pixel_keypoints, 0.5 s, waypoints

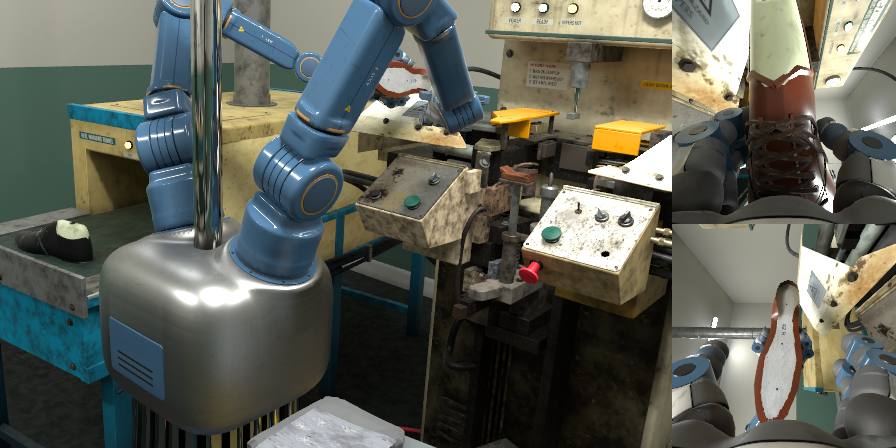R 213 -283 1467, -6 -34 94, -11 93 34, 105, tips 0 -65 116, 15 63 118, -15 63 118. L 154 -333 1594, 99 10 13, 14 -93 -34, 52, tips 0 39 115, 15 -34 117, -15 -37 117. Camera 1374, 4 -96 -29

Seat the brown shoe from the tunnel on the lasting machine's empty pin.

R610315500603254499594346500t500500501i500500500m500500500 L525278499578267500574304497t500480493i500520492m501520493
